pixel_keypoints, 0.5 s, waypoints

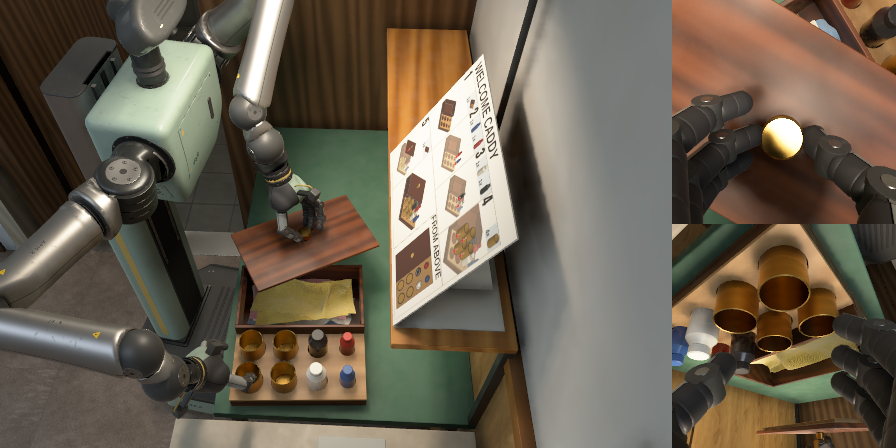R -209 290 1168, 31 16 94, -84 -42 35, 66, tips 0 -43 145, 23 41 147, 0 41 147, -23 41 147. L -74 15 1319, 31 76 57, -60 62 -50, 24, tips 0 21 146, 23 -30 147, 0 -21 145, -23 -30 146. Base. Camera 2065, 0 -62 -78

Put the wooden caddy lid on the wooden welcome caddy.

R366719500414729499380695501t500500500i500500500m500500500r500500500 L448503515455571513466563503t500485494i500499500m500518493r500499500 B500500500
